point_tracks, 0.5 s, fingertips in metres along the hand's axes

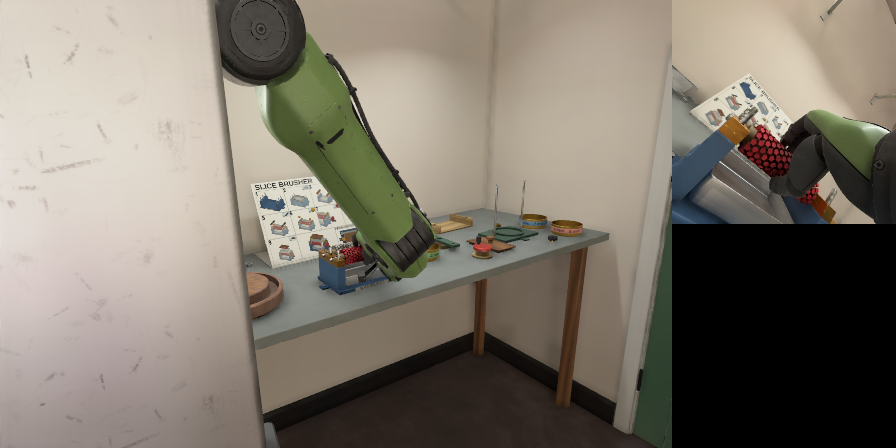R 75 78 1077, -8 40 91, -33 -87 35, 38, tips 15 19 124, 24 71 126, 7 71 126, -10 44 56. Base. Camera 438, -5 -97 -25
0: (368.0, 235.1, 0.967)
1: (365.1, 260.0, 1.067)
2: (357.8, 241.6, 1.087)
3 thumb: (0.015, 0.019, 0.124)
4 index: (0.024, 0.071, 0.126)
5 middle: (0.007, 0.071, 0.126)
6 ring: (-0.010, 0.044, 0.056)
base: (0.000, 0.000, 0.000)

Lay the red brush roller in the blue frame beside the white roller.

0: (368.3, 235.9, 0.967)
1: (366.2, 262.9, 1.064)
2: (357.2, 240.2, 1.090)
3 thumb: (0.015, 0.014, 0.124)
4 index: (0.024, 0.081, 0.125)
5 middle: (0.007, 0.082, 0.125)
6 ring: (-0.010, 0.042, 0.060)
base: (0.000, 0.000, -0.001)
